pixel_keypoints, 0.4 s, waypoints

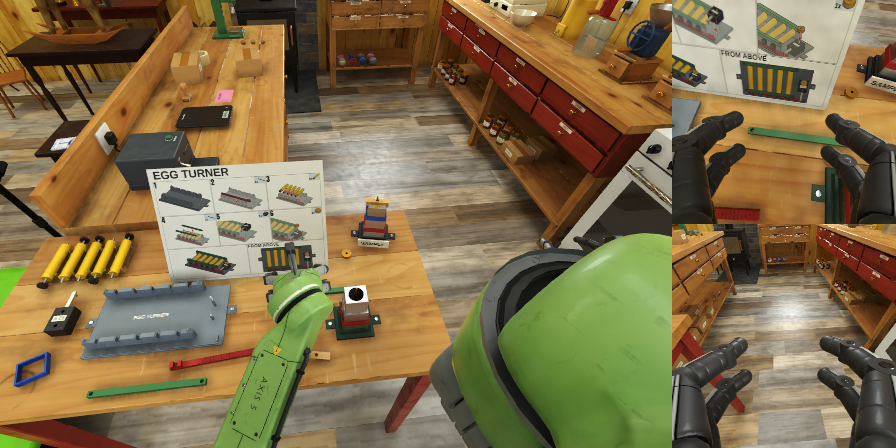R 544 58 768, -5 -38 92, 100 -4 4, 69, tips 18 -43 146, 18 43 146, -18 43 146, -18 -42 146. L -87 124 709, -14 1 99, 98 -17 14, 80, tips 18 48 147, 18 -48 147, -18 -48 146, -18 47 146. Base. Camera 731, 0 -68 -74

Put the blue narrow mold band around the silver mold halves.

R766578484705538486745536486t500500500i500500500m500500500r500500500 L462603482484578486436591484t500500500i500500500m500500500r500500500 B420526499
